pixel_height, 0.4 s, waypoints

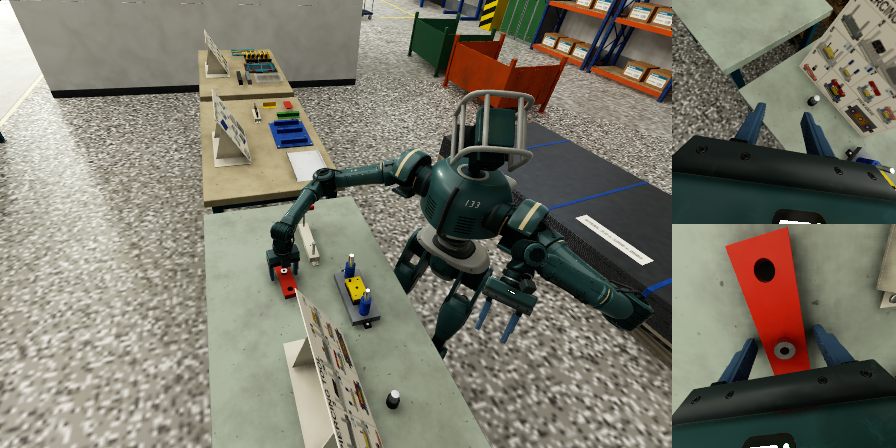R -133 1009 883, 0 100 -1, 92 0 38, 78. L 422 727 481, -36 74 -56, -84 0 55, 50. Base. Camera 1024, 4 65 76, 100 -6 0

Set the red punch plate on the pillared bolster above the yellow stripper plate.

R283273015500500500442 L491330298 B500500500
